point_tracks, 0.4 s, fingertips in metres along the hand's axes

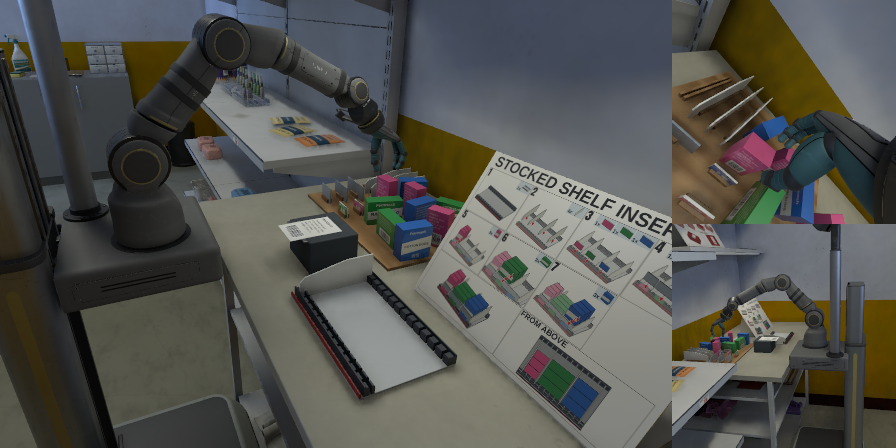R 128 -148 1128, 1 91 40, 91 -18 38, 44, tips 13 11 104, 18 67 105, 4 68 106. Base. Camera 495, 3 -90 -44
0: (386.8, 116.9, 1.080)
1: (374.3, 166.3, 1.116)
2: (395.9, 163.0, 1.140)
3 thumb: (0.013, 0.011, 0.104)
4 index: (0.018, 0.067, 0.105)
5 middle: (0.004, 0.068, 0.106)
base: (0.000, 0.000, 0.000)

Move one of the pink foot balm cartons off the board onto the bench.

0: (391.6, 118.2, 1.093)
1: (378.9, 167.0, 1.129)
2: (396.6, 162.5, 1.164)
